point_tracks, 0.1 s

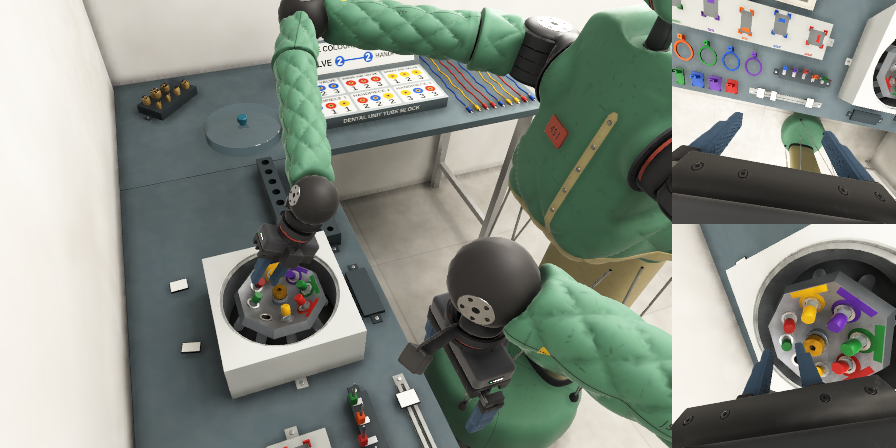R -139 106 976, -49 71 51, 81 15 57, 31. L 150 199 638, -2 69 73, -31 -69 65, 110. Base. Camera 947, 2 -69 -73
0: (291.2, 234.1, 0.915)
1: (252.7, 275.6, 0.961)
2: (275.8, 277.8, 0.990)
10: (472.1, 328.2, 0.550)
11: (429.9, 335.3, 0.680)
12: (476.9, 426.3, 0.595)
base: (0.000, 0.000, 0.000)

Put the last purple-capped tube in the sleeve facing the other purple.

0: (292.5, 214.8, 0.937)
1: (257.1, 257.2, 0.987)
2: (279.7, 258.6, 1.016)
10: (472.6, 328.2, 0.550)
11: (430.3, 335.3, 0.680)
12: (477.3, 426.4, 0.595)
